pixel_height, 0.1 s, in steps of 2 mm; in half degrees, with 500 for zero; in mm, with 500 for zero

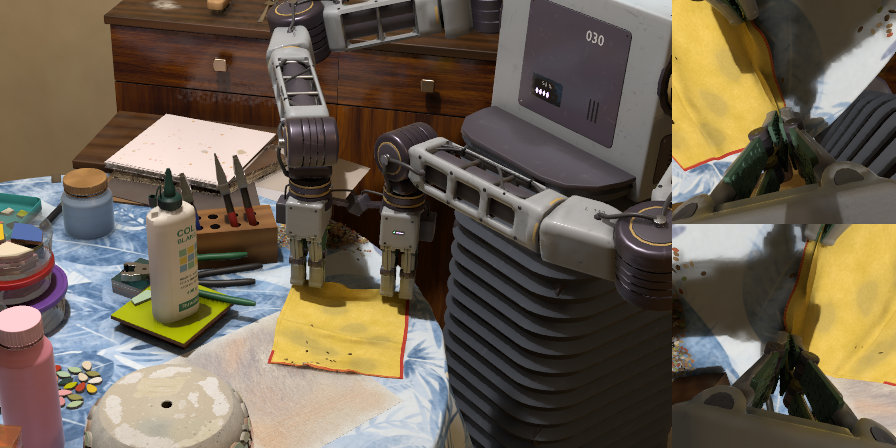R -16 864 1348, 0 100 0, -20 0 -98, 2. L 125 863 1321, 0 100 0, 20 0 98, 3. Camera 1659, 2 50 87, 100 -3 0

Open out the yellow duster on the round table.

R308274393500500500523 L397285393500500500522
